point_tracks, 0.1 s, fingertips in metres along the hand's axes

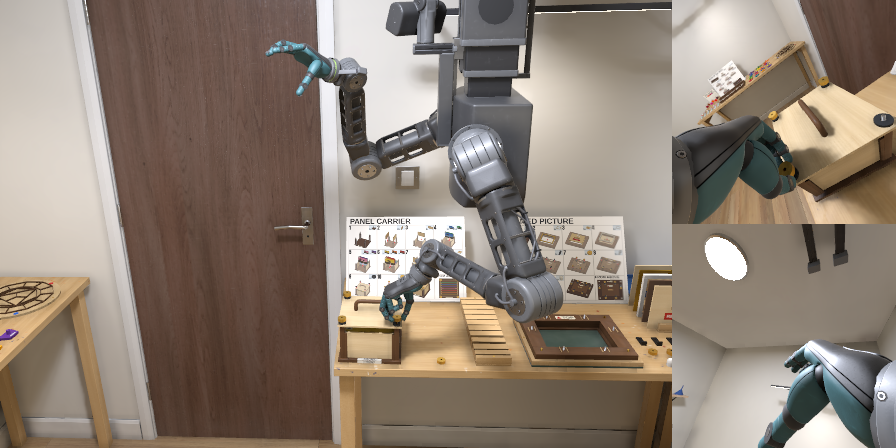R -121 -382 1490, -60 59 -54, -51 -81 -31, 96, tips 15 -12 123, 21 106 124, 4 106 125, -13 107 122. L 174 261 1690, 2 94 34, 100 0 -7, 18, tips 15 -30 124, 24 -63 125, 6 -63 125, -10 -43 56. Base. Camera 992, -3 -94 -35
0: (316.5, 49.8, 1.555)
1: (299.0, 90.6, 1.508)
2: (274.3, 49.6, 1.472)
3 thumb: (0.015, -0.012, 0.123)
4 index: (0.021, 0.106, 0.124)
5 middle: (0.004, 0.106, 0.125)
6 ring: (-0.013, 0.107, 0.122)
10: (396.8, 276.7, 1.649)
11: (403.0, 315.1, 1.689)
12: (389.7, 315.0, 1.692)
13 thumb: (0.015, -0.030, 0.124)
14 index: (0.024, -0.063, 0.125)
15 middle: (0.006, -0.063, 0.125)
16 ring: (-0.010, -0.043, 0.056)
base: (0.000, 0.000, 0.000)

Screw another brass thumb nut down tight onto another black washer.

10: (396.8, 278.3, 1.651)
11: (400.3, 316.6, 1.691)
12: (392.4, 316.5, 1.693)
13 thumb: (0.015, -0.037, 0.122)
14 index: (0.023, -0.060, 0.125)
15 middle: (0.006, -0.058, 0.123)
